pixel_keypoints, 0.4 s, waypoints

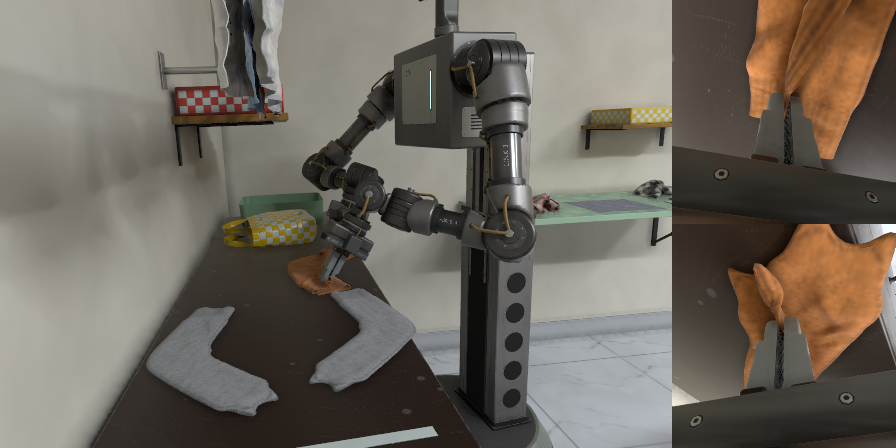R 1 63 1338, -35 94 7, 93 35 -13, 3. L -21 121 1071, -48 88 2, 81 43 40, 3. Base. Camera 1162, -4 -98 -20

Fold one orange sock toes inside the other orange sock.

R516469496497526496508532495 L519505502499577503489570500
